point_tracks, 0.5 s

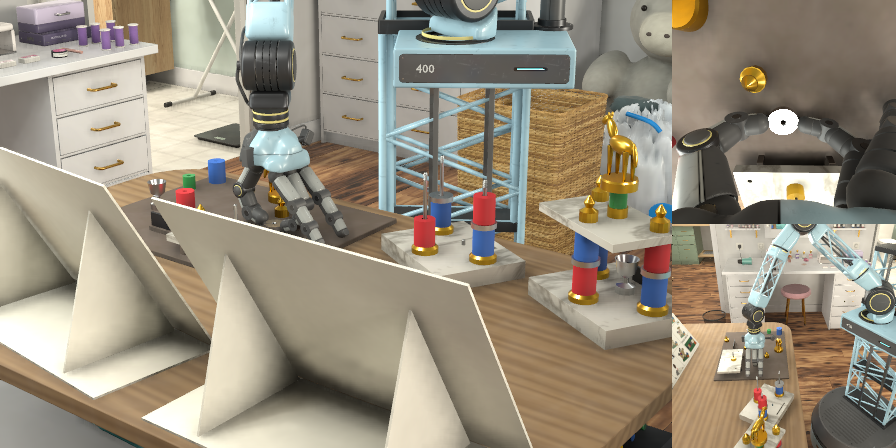R -104 4 1908, 2 94 34, 76 21 -62, 35, tips 0 -31 158, 30 124 157, 0 27 159, -30 124 157. Camera 659, -2 -94 -34
0: (271.2, 157.5, 1.867)
1: (262.2, 221.8, 1.925)
2: (285.4, 228.6, 1.891)
3: (0.000, -0.031, 0.158)
4: (0.030, 0.124, 0.157)
5: (0.000, 0.027, 0.159)
6: (-0.030, 0.124, 0.157)

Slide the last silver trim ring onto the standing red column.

0: (271.0, 147.3, 1.860)
1: (266.1, 213.3, 1.912)
2: (280.9, 217.6, 1.890)
3: (0.000, -0.019, 0.153)
4: (0.030, 0.115, 0.164)
5: (0.000, 0.008, 0.151)
6: (-0.030, 0.117, 0.163)
